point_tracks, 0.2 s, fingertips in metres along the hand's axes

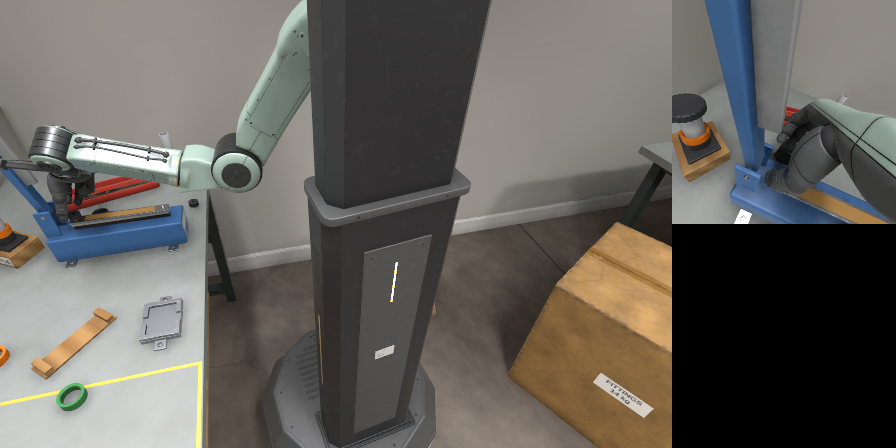R -652 -44 974, -29 78 56, -23 -62 75, 49, tips 23 19 149, 31 87 150, 8 87 150, -14 48 80. Base. Camera 1508, 0 -76 -65
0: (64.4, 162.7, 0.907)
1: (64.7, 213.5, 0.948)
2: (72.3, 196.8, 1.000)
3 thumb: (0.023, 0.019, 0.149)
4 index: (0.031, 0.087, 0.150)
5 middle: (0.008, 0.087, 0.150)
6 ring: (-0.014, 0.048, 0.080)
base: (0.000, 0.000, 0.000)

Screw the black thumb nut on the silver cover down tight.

0: (71.8, 159.0, 0.918)
1: (72.4, 207.8, 0.964)
2: (78.3, 194.3, 1.006)
3 thumb: (0.020, 0.032, 0.148)
6 ring: (-0.014, 0.048, 0.079)
